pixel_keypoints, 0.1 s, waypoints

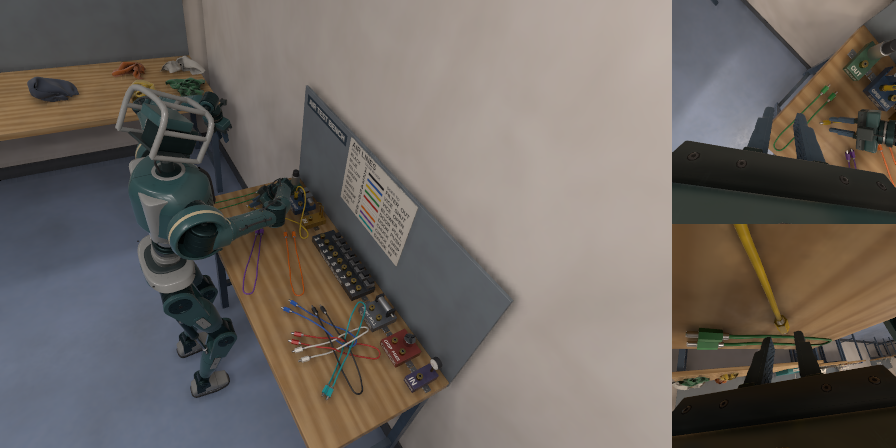R -379 -98 1884, -76 31 57, -27 66 -71, 27. L -494 -376 1788, 1 50 87, 85 44 -27, 27. Base. Camera 1344, 13 -70 -70

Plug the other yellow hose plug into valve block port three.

R434456505418465505414474505 L380341500392374499382366501 B499500500
